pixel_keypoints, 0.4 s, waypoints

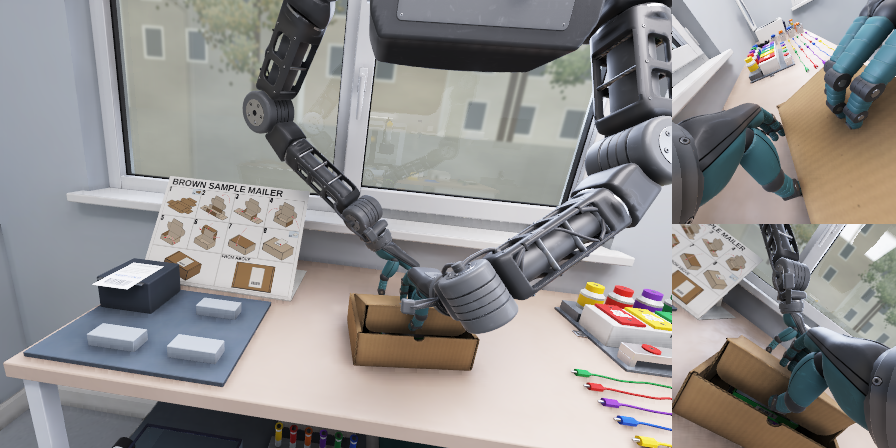R 145 169 589, -10 75 65, 0 -65 76, 48, tips 15 14 124, 21 77 125, 4 78 125, -12 75 122. L 156 178 718, -6 99 9, -99 -5 -12, 76, tips 15 -1 124, 21 -92 125, 4 -92 125, -12 -93 122. Base. Camera 1230, 9 -96 -27

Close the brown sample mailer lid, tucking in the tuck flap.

R588549531578644483570614482t501507499i500497500m500496499r500499500 L567535499543608498584609499t502501501i499500500m500500500r500500500 B500500500
